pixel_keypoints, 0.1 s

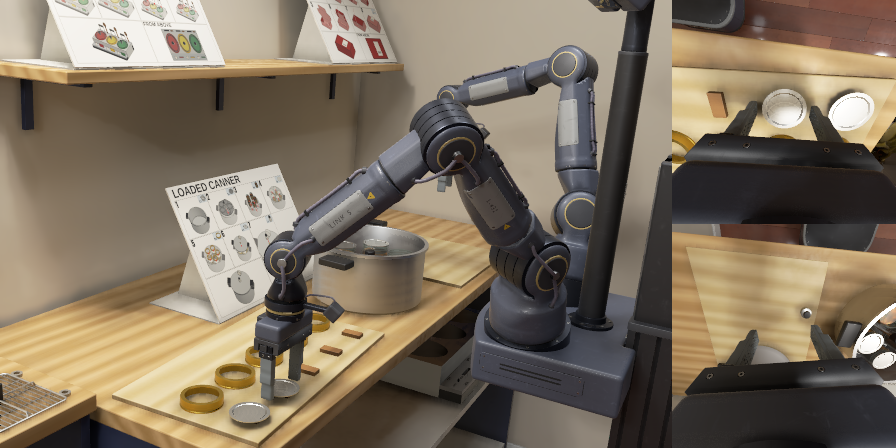R 285 -103 1975, -7 97 25, -33 22 -92, 76. L -92 265 1268, -7 97 25, -46 19 -87, 76. Base. Camera 613, 7 -97 -25

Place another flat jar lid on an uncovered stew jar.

R612372500 L448634500434745509455721492 B500500500
